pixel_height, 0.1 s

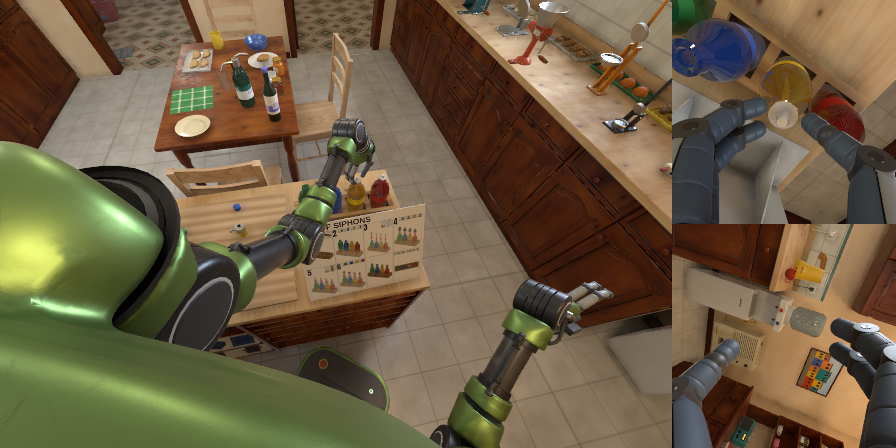R 605 634 165, 94 24 25, 12 -90 41, 80, tips 0 -49 146, 12 48 147, -12 48 147. L 80 714 649, -5 100 -3, 78 5 62, 30, tips 0 24 146, 12 -23 146, -12 -23 146. Base. Camera 934, 0 85 53, 100 0 0

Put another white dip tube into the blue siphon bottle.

R586304300500500500501t500501500i500501500m500501500 L357173233500500500501t500500500i500500500m500500500 B500500500
